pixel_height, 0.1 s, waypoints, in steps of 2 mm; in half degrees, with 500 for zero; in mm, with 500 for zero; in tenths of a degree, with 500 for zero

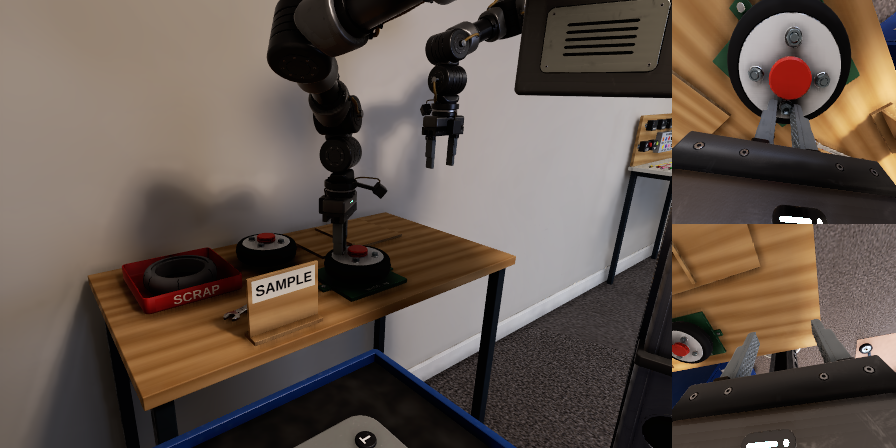R 280 189 1142, 0 100 0, 80 0 60, 70. L 13 341 900, 0 100 0, -28 0 -96, 19. Base. Camera 1255, 0 30 95, 100 -1 0

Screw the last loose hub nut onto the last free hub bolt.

R439161533501500501500 L339246457500422500491 B500500499
